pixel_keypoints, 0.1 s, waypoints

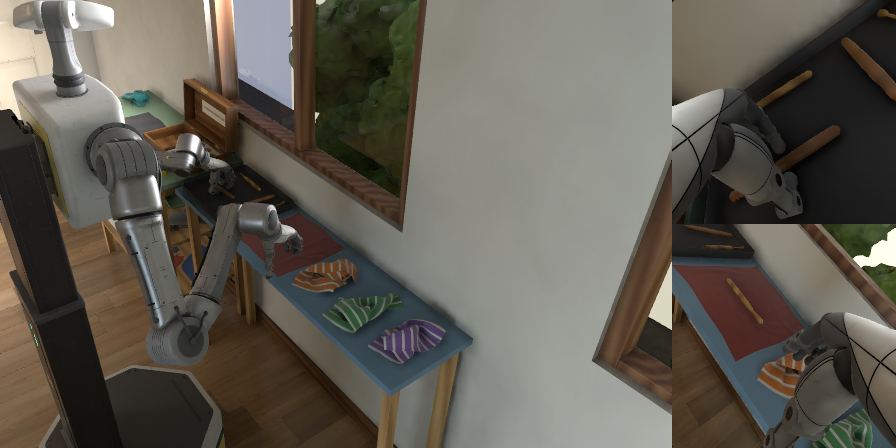R -156 101 1642, -3 83 56, 45 -49 75, 104, tips 9 -10 133, 25 112 135, 6 113 135, -11 113 131. L -409 -119 2178, -3 83 56, -72 36 -59, 13, tips 16 -30 123, 18 -72 123, 7 -47 80, -11 -43 71. Base. Camera 1137, 3 -83 -56

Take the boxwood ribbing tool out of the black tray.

R441499500430572500453536500t500500500i500500500m500500500r500500500 L384406500384452502389449499t501498500i500501501m500500500r500500499 B500500500
